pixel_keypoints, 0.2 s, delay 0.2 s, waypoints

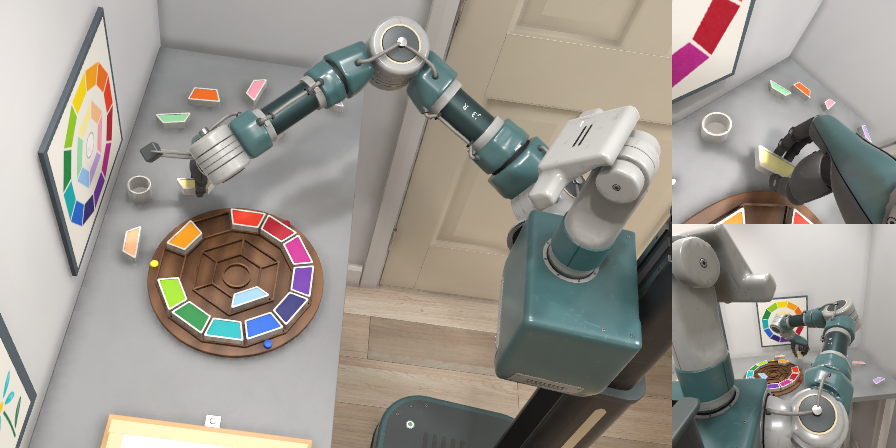R -240 -74 1407, -21 59 78, -9 -81 58, 20, tips 15 29 124, 24 63 126, 6 64 125, -10 42 56, -22 41 51. Base. Camera 1181, 11 -59 -80

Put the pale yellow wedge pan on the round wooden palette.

R371424464373504468362493457t502519494i498490497m500492497r499500500l500500500 B501501500
